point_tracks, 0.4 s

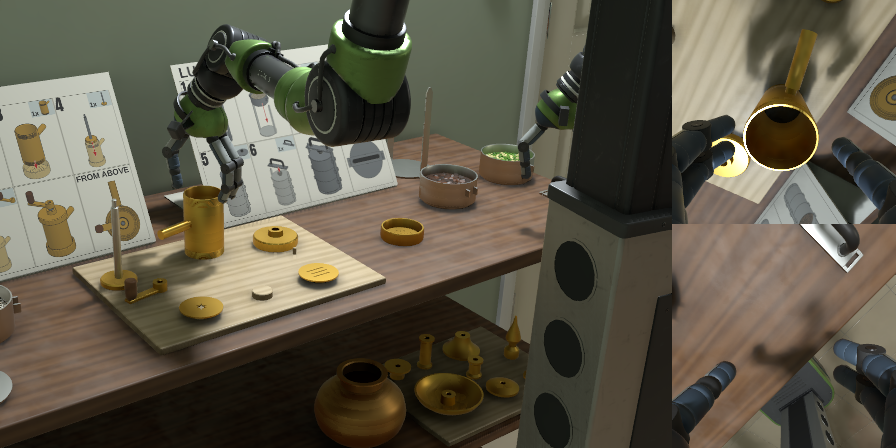R 392 -92 1742, -3 92 39, 99 8 -11, 79, tips 0 -49 146, 12 48 147, -12 48 146. L -216 -62 1556, -3 92 40, -88 -21 41, 79, tips 0 48 146, 12 -47 147, -12 -48 147. Base. Camera 700, 4 -92 -40
0: (561.3, 107.4, 1.695)
1: (524.9, 169.6, 1.747)
2: (581.1, 173.9, 1.736)
3: (0.000, -0.049, 0.146)
4: (0.012, 0.048, 0.147)
5: (-0.012, 0.048, 0.146)
10: (199.3, 112.6, 1.508)
11: (175.7, 178.4, 1.577)
12: (226.6, 190.5, 1.535)
13: (0.000, 0.048, 0.146)
14: (0.012, -0.047, 0.147)
15: (-0.012, -0.048, 0.147)
base: (0.000, 0.000, 0.000)

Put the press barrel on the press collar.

0: (561.1, 107.4, 1.695)
1: (524.9, 169.6, 1.747)
2: (581.0, 173.9, 1.737)
5: (-0.012, 0.048, 0.147)
10: (199.6, 127.1, 1.517)
11: (176.0, 191.8, 1.585)
12: (226.8, 204.4, 1.544)
13: (0.000, 0.049, 0.146)
14: (0.012, -0.048, 0.147)
